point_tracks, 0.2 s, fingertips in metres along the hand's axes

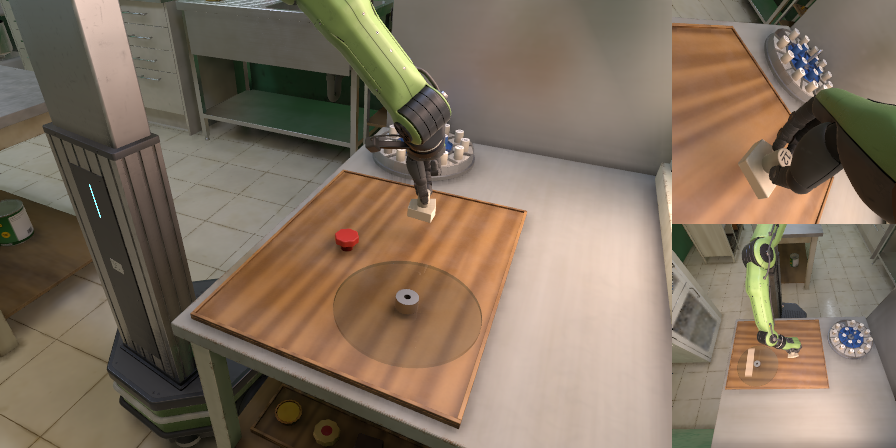R 168 -58 902, 21 83 52, 13 -55 82, 15, tips 15 32 124, 24 63 125, 6 62 125, -10 42 56. Base. Camera 568, -1 -83 -56
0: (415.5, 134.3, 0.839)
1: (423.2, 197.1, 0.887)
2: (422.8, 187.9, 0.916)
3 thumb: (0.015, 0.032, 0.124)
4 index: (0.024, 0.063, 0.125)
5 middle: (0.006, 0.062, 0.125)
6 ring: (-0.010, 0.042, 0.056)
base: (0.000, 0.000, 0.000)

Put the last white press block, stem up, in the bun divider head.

0: (414.6, 128.7, 0.834)
1: (422.8, 190.3, 0.887)
2: (422.6, 185.1, 0.904)
3 thumb: (0.017, 0.047, 0.119)
4 index: (0.022, 0.055, 0.123)
5 middle: (0.006, 0.054, 0.122)
